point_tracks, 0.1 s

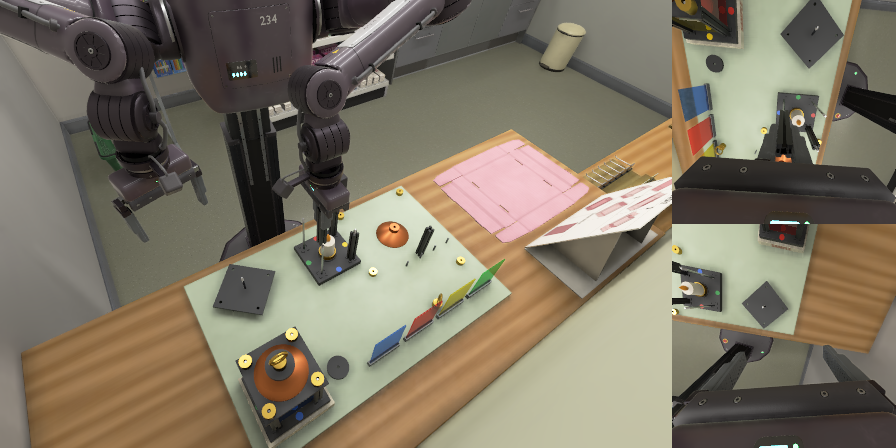R -294 -16 626, -5 63 78, -66 56 -50, 110. L -28 -10 729, -5 62 78, -54 -68 50, 16. Base. Camera 818, 6 -62 -78
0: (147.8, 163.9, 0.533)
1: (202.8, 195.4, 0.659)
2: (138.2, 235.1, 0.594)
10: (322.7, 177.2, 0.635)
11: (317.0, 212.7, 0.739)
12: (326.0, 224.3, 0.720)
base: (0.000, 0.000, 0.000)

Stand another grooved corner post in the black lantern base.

0: (148.9, 163.5, 0.533)
1: (203.6, 195.2, 0.659)
2: (139.1, 234.7, 0.594)
10: (323.5, 179.9, 0.642)
11: (318.4, 215.7, 0.744)
12: (325.9, 225.4, 0.729)
